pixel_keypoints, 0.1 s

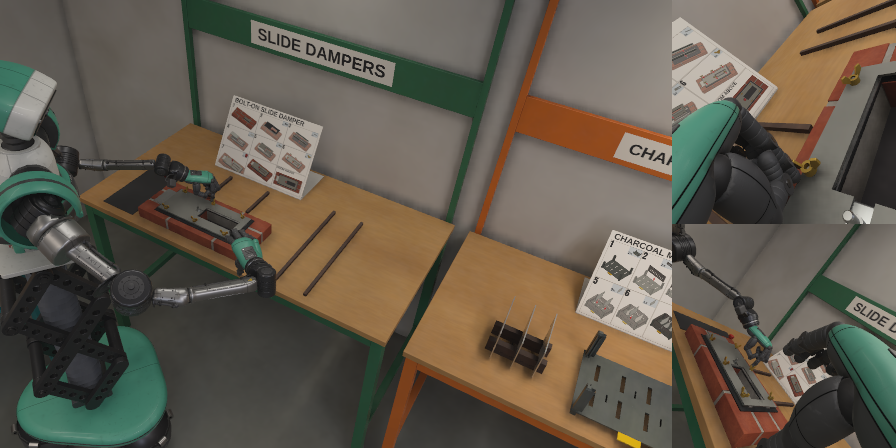R -296 90 1626, -37 18 91, -30 -95 7, 96, tips 15 -8 124, 21 102 125, 4 103 125, -13 103 121, -27 98 105. L -456 -95 2072, 27 73 63, -93 36 -2, 0, tips 21 -44 80, 18 -41 122, 6 -44 75, -10 -40 66, -22 -39 59. Base. Camera 1397, 8 -75 -66

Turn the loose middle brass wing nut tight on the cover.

R408536501405575500393515501t500500500m500501500r500501501l499503498 L366426497377465497382462497t500500500i498493502m500500500r500500500l500500500 B500501500
